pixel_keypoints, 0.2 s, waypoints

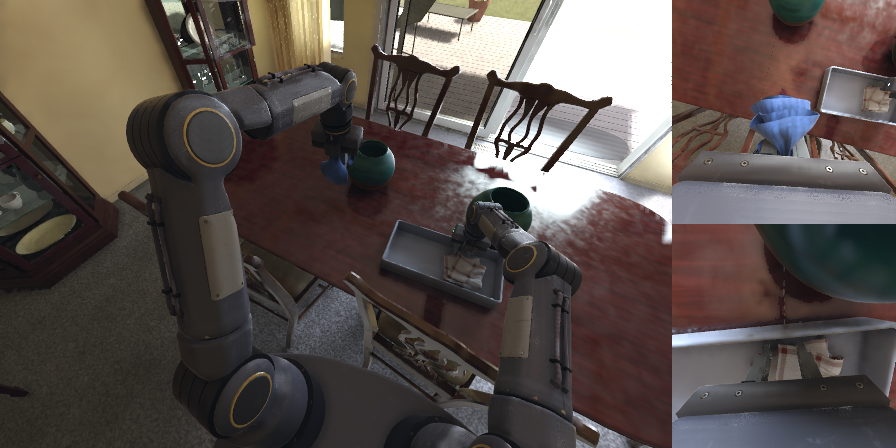R 445 100 966, 7 57 82, 91 30 -29, 36. L 8 -153 711, 6 49 87, 95 25 -20, 12. Base. Camera 1578, 0 -63 -78

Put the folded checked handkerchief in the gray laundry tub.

R634516509617540507629545510 L500357500507412502497409499 B500500500
